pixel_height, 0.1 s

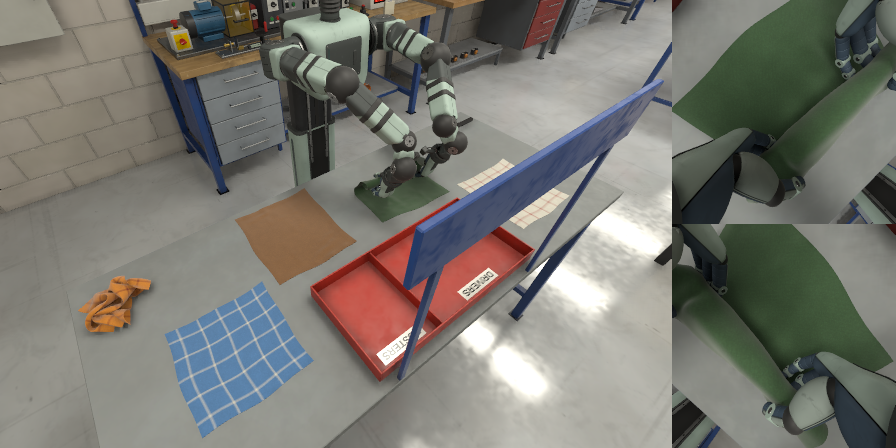R 128 723 899, -45 30 84, 16 95 -26, 18, tips 13 23 103, 17 68 105, 4 38 105, -11 46 102. L 251 723 988, -64 30 71, -17 -95 25, 20, tips 14 -25 104, 18 -63 105, 4 -53 107, -10 -60 102. Base. Camera 770, -1 72 69, 100 1 0

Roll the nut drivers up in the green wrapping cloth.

R376180047509500506484t500506499i500497500m500496498r500499500 L409164047509501506483t500489497i500503499m500508497r500501500
